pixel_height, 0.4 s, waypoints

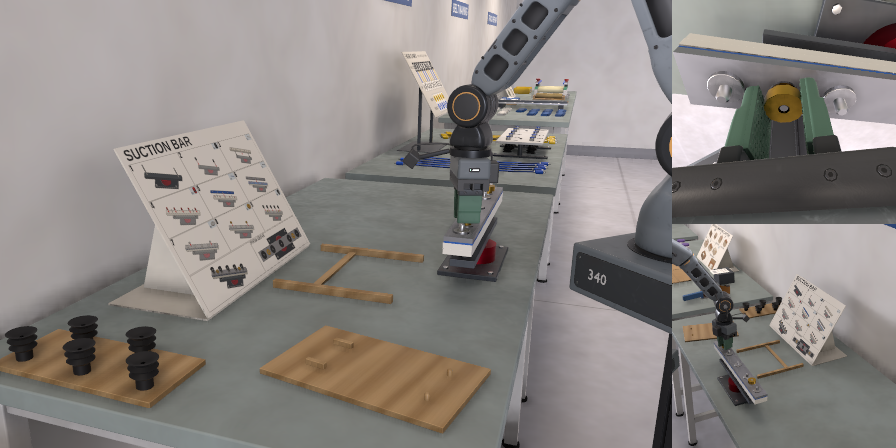R 229 282 1089, 0 100 0, 3 0 100, 27. Base. Camera 416, 0 27 96, 100 0 0

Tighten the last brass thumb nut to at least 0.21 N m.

R465213134500601500494 B500500500
